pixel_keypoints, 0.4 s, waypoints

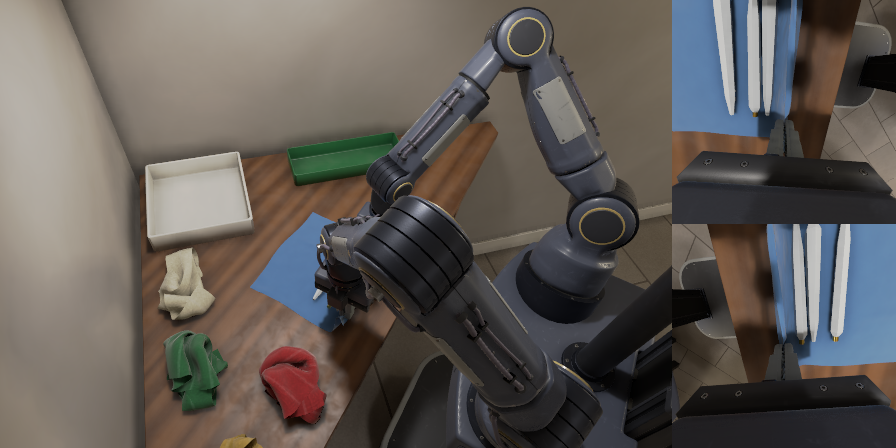R 102 65 1031, 1 65 76, -87 -37 33, 2. L 21 172 944, 2 65 76, 87 37 -34, 2. Base. Camera 889, 4 -62 -78

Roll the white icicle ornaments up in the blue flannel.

R537477503544537497533531501 L495563503508622496496614500 B500500500
